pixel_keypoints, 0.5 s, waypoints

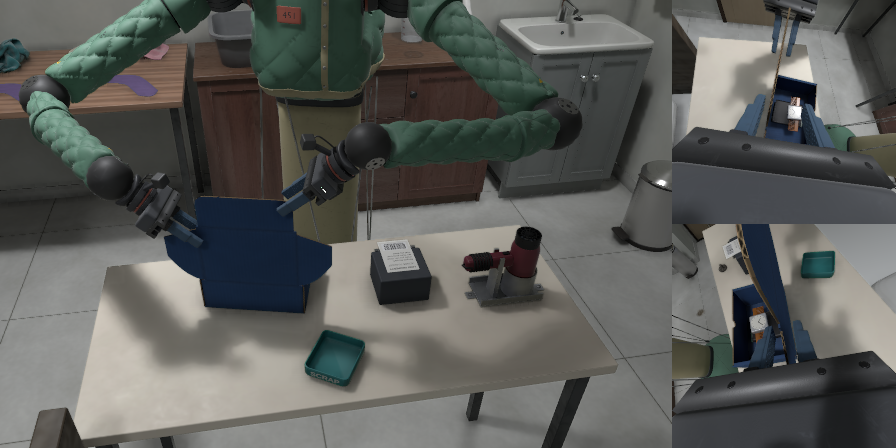R -289 25 1232, 76 56 33, -9 60 -80, 26. L -99 -46 1181, -77 47 43, 9 -59 80, 51. Base. Camera 964, 0 -80 -60

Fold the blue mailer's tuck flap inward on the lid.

R317471503367516494364525511 L491421503450452503444481503 B500500500
